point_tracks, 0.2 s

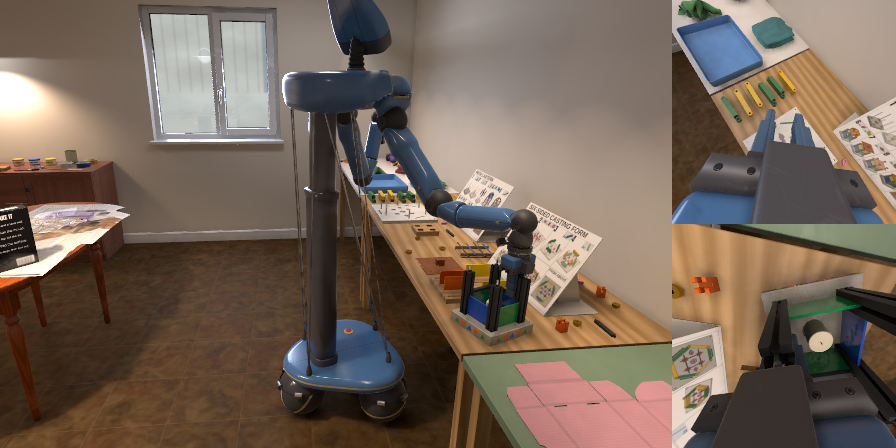R 538 207 1328, -1 95 30, -90 13 -42, 14. L 321 -449 2416, 46 43 78, 80 19 -57, 26. Base. Camera 1523, 1 -95 -31
0: (517.7, 254.5, 1.292)
1: (516.6, 290.2, 1.335)
2: (508.4, 292.5, 1.321)
10: (385.1, 128.5, 2.323)
11: (396.8, 141.9, 2.403)
12: (389.5, 141.1, 2.429)
base: (0.000, 0.000, 0.000)

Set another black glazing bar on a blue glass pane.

0: (517.6, 255.9, 1.292)
1: (517.5, 291.0, 1.340)
2: (506.5, 294.0, 1.320)
10: (385.3, 128.4, 2.321)
11: (396.9, 141.8, 2.402)
12: (389.7, 141.0, 2.428)
